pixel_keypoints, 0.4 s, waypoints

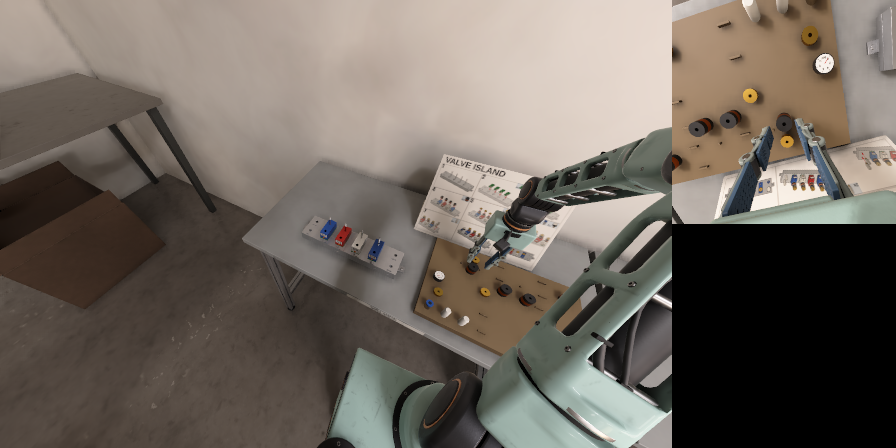R 462 114 714, 0 64 77, -88 -37 31, 41. Base. Head 24 50. Camera 695, 0 -64 -77

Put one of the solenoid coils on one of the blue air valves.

R655531554 B500500500
